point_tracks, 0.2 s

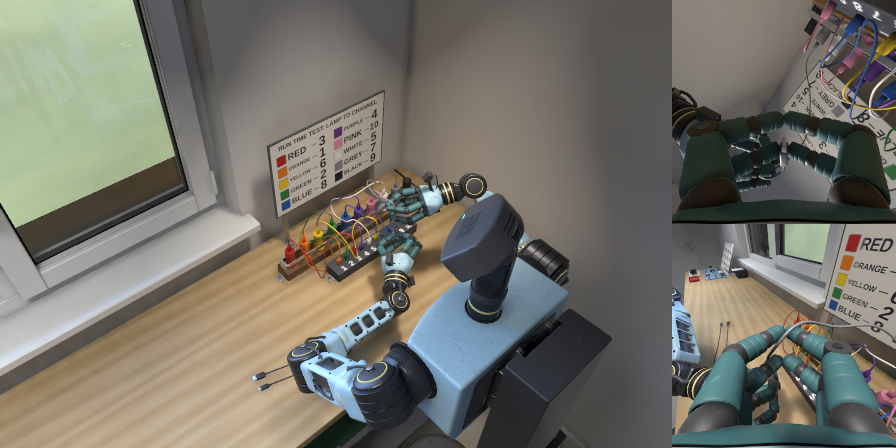R 153 -36 1505, -95 30 11, -14 -69 71, 0, tips 19 -6 131, 19 9 132, -19 7 130, -19 -9 131. L 179 26 1567, 14 -82 55, -82 22 53, 0, tips 19 6 108, 19 -7 108, -19 -10 110, -19 11 109. Base. Camera 1294, -2 -71 -70
0: (434.8, 196.2, 1.492)
1: (392.5, 212.3, 1.498)
2: (391.0, 207.3, 1.512)
3: (0.019, -0.006, 0.131)
4: (0.019, 0.009, 0.132)
5: (-0.019, 0.007, 0.130)
6: (-0.019, -0.009, 0.131)
10: (395.4, 269.6, 1.501)
11: (395.7, 233.2, 1.573)
12: (402.0, 231.7, 1.562)
13: (0.019, 0.006, 0.108)
14: (0.019, -0.007, 0.108)
15: (-0.019, -0.010, 0.110)
16: (-0.019, 0.011, 0.109)
base: (0.000, 0.000, 0.000)

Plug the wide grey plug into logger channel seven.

0: (434.9, 196.2, 1.492)
1: (393.8, 216.2, 1.487)
2: (389.8, 203.5, 1.523)
3: (0.019, -0.023, 0.131)
4: (0.019, 0.023, 0.131)
5: (-0.019, 0.023, 0.131)
6: (-0.019, -0.023, 0.131)
10: (395.4, 269.7, 1.501)
11: (395.7, 233.2, 1.573)
12: (401.9, 231.7, 1.562)
14: (0.019, -0.006, 0.108)
15: (-0.019, -0.006, 0.108)
16: (-0.019, 0.008, 0.108)
